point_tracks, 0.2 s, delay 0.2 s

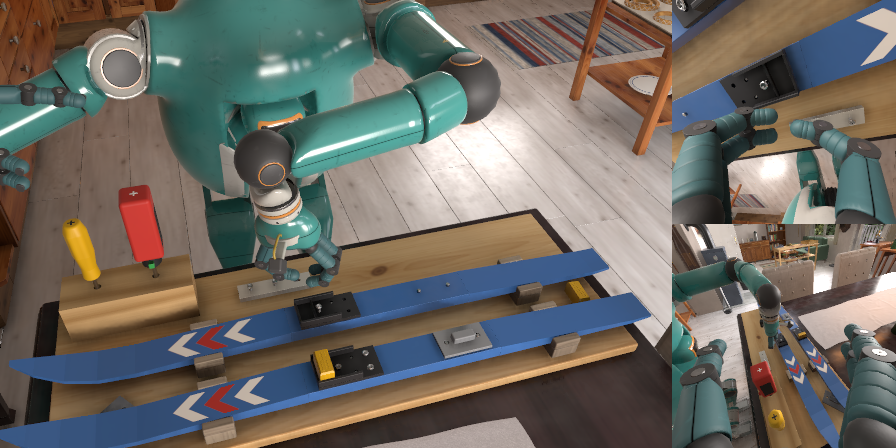R -329 -103 681, 94 29 15, -9 67 -73, 126, tips 0 -75 146, 12 74 147, -12 74 147. L -47 82 897, 18 69 70, -97 1 24, 12, tips 0 15 129, 12 -14 130, -12 -14 130. Base. Camera 740, -1 -76 -65
0: (-66.3, 98.0, 0.663)
1: (71.1, 98.8, 0.734)
2: (13.3, 171.8, 0.627)
3: (0.000, -0.075, 0.146)
4: (0.012, 0.074, 0.147)
5: (-0.012, 0.074, 0.147)
10: (284.8, 222.8, 0.812)
11: (293.5, 278.0, 0.900)
12: (314.0, 278.3, 0.893)
13: (0.000, 0.015, 0.129)
14: (0.012, -0.014, 0.130)
15: (-0.012, -0.014, 0.130)
base: (0.000, 0.000, 0.000)

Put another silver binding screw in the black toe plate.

10: (270.3, 213.8, 0.843)
11: (281.8, 268.8, 0.930)
12: (299.4, 273.0, 0.916)
15: (-0.012, -0.014, 0.131)
